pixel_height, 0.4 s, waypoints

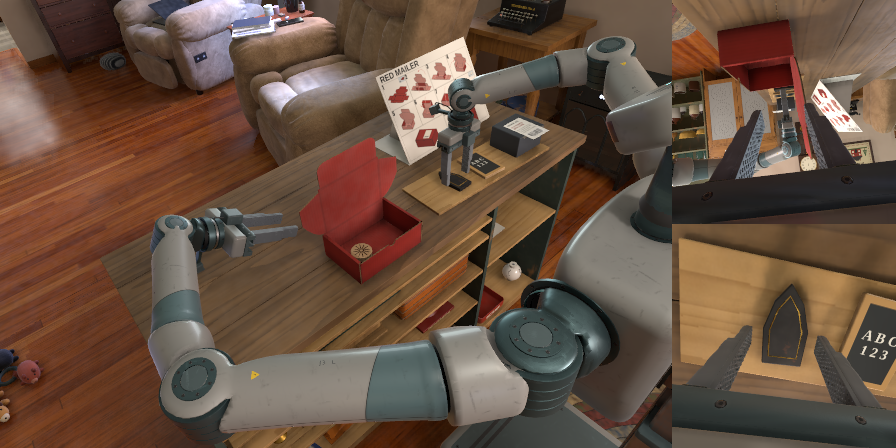R 280 821 1103, 1 100 0, 79 0 62, 78. L -186 658 749, 69 45 56, -63 0 78, 51. Base. Camera 863, -7 66 74, 99 10 0

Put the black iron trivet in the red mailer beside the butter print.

R454178024500500500500 L283224204 B500500500
